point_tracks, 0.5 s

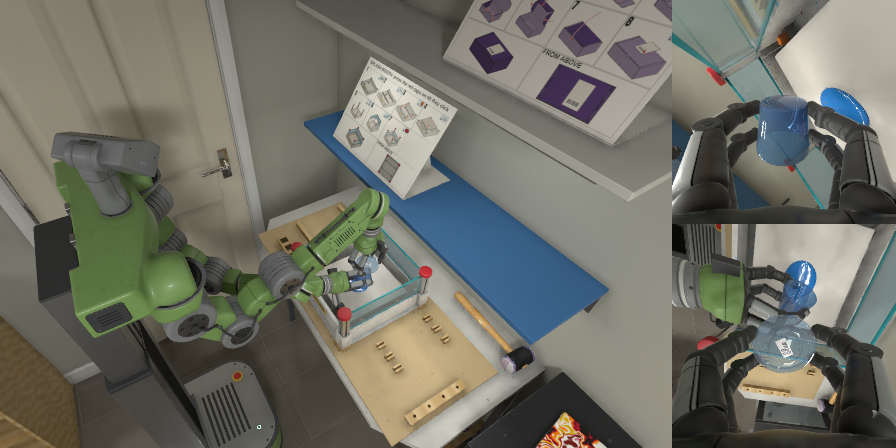R 99 126 1265, 0 71 70, 71 -49 50, 57, tips 19 -35 146, 18 38 146, -18 36 146, -18 -36 146. L 92 190 1374, 80 -2 60, -56 35 75, 45, tips 19 30 146, 18 -31 146, -18 -35 146, -18 35 146. Base. Camera 1240, 0 -71 -70
0: (368.6, 236.7, 1.181)
1: (357.9, 269.5, 1.246)
2: (374.4, 256.3, 1.284)
3: (0.019, -0.035, 0.146)
4: (0.018, 0.038, 0.146)
5: (-0.018, 0.036, 0.146)
6: (-0.018, -0.036, 0.146)
10: (333.9, 282.2, 1.302)
11: (356.2, 280.6, 1.399)
12: (367.7, 276.0, 1.350)
13: (0.019, 0.030, 0.146)
14: (0.018, -0.031, 0.146)
15: (-0.018, -0.035, 0.146)
16: (-0.018, 0.035, 0.146)
base: (0.000, 0.000, 0.000)

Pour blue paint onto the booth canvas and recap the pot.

0: (368.6, 236.7, 1.180)
1: (359.6, 268.2, 1.250)
2: (372.9, 257.5, 1.280)
3: (0.017, 0.002, 0.132)
4: (0.025, -0.015, 0.122)
5: (-0.012, -0.016, 0.120)
6: (-0.011, 0.016, 0.122)
10: (334.0, 282.1, 1.303)
11: (357.5, 280.0, 1.394)
12: (366.4, 276.4, 1.356)
13: (0.019, 0.002, 0.135)
14: (0.018, 0.010, 0.128)
15: (-0.018, 0.007, 0.130)
16: (-0.018, -0.007, 0.130)
